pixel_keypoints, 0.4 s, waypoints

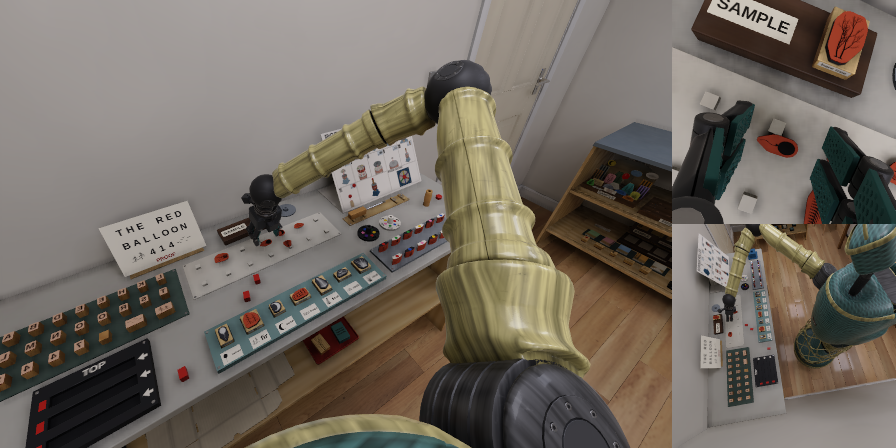R -234 29 943, -24 49 84, 78 -42 47, 60. Base. Head -40 40. Camera 683, 0 -76 -64

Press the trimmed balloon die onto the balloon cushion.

R429483505416518506438504505 B500500500
